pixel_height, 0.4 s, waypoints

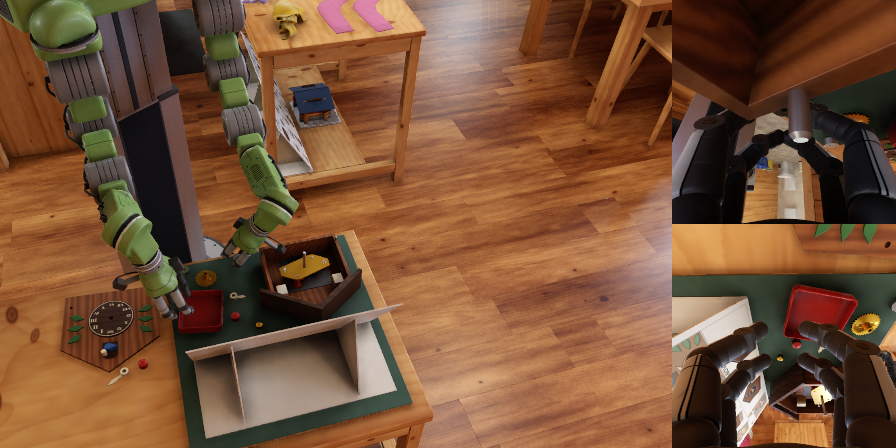R -308 1134 844, 24 97 6, -29 1 96, 28, tips 19 -22 147, 18 22 147, -18 22 147, -18 -22 147. L -229 1243 1087, -50 85 16, -31 0 -95, 17, tips 18 16 146, 18 -17 146, -18 -5 145, -18 5 146. Base. Camera 1277, 2 72 69, 100 -3 0

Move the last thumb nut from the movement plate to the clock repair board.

R178303143500500500536t500481500i500518500m500519500r500481500 L232253032500500500503t500501500i500499500m500499500r500501500 B500500500
